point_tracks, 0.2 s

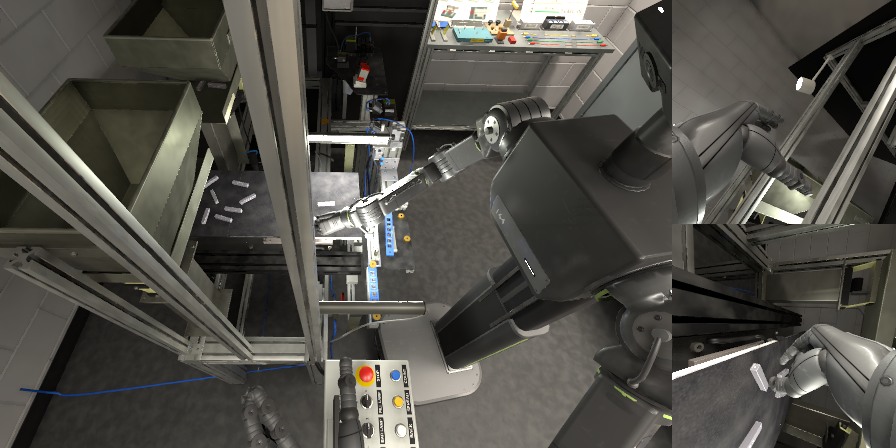R -44 5 1015, -37 -8 92, -85 43 -31, 12, tips 13 22 105, 12 57 105, 5 37 62, -8 34 56, -18 33 50. L -30 155 300, -31 -86 41, 82 -2 56, 81, tips 13 10 103, 18 -89 104, 3 -89 105, -11 -90 102, -24 -88 86. Base. Camera 1793, 2 -56 -83
0: (335.2, 227.8, 0.904)
1: (325.8, 222.4, 1.020)
2: (317.6, 226.5, 1.010)
3: (0.013, 0.022, 0.105)
4: (0.012, 0.057, 0.105)
5: (0.005, 0.037, 0.062)
6: (-0.008, 0.034, 0.056)
7: (-0.018, 0.033, 0.050)
10: (343.1, 536.7, 0.251)
11: (345.7, 365.8, 0.328)
12: (254.8, 398.5, 0.272)
13: (0.013, 0.010, 0.103)
14: (0.018, -0.089, 0.104)
15: (0.003, -0.089, 0.105)
16: (-0.011, -0.090, 0.102)
17: (-0.024, -0.088, 0.086)
base: (0.000, 0.000, 0.000)

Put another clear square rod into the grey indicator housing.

0: (335.9, 230.9, 0.911)
1: (326.0, 224.1, 1.026)
2: (317.9, 228.1, 1.016)
3: (0.012, 0.022, 0.105)
4: (0.012, 0.056, 0.105)
5: (0.005, 0.036, 0.062)
7: (-0.017, 0.033, 0.050)
10: (343.0, 536.7, 0.251)
11: (345.6, 365.8, 0.328)
12: (254.7, 398.5, 0.272)
